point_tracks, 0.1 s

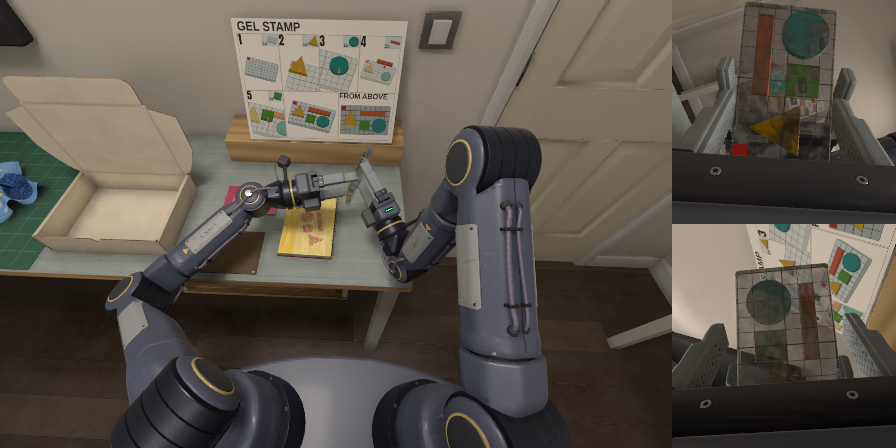R 64 -111 707, -42 -88 20, -2 23 97, 91. L 33 -92 703, 98 -17 6, 1 -24 -97, 75. Base. Camera 681, 0 -58 -81
0: (386.0, 221.0, 0.682)
1: (365.4, 165.5, 0.652)
2: (360.2, 184.0, 0.761)
10: (297.9, 191.8, 0.696)
11: (350.6, 175.1, 0.656)
12: (348.1, 190.2, 0.749)
base: (0.000, 0.000, 0.000)

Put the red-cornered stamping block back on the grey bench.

0: (388.5, 222.2, 0.681)
1: (367.9, 166.7, 0.651)
2: (362.4, 185.1, 0.760)
10: (297.9, 191.8, 0.696)
11: (350.4, 175.9, 0.661)
12: (348.3, 189.4, 0.744)
